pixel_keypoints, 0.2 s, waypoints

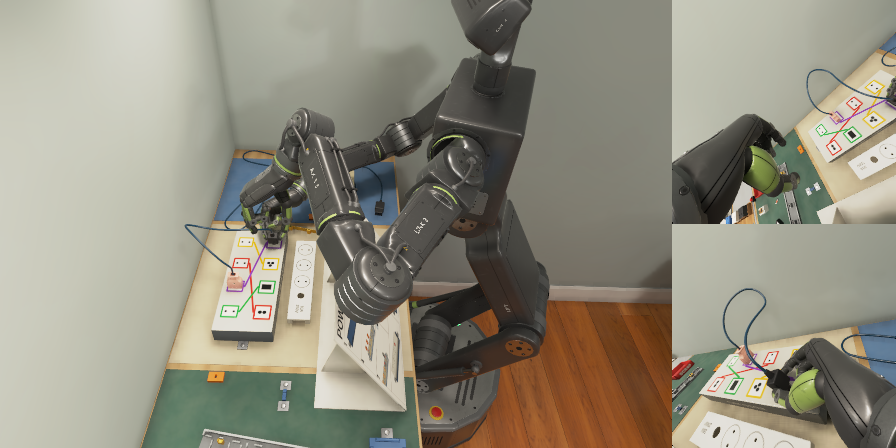R -165 30 1249, -4 95 -31, -100 -3 4, 10, tips 15 30 124, 15 65 125, 6 45 63, -10 43 56, -22 42 51. L -131 6 918, 8 85 52, 100 -4 -8, 29, tips 15 -16 124, 15 -77 125, 6 -44 74, -9 -41 66, -21 -39 59. Base. Camera 1768, 1 -72 -70

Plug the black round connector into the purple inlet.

R441453500441516501434515500t502527489i506472489m500500500r499500499l501499501 L422419500t500500500i500500500m500500500r500500500l500500500 B500500500
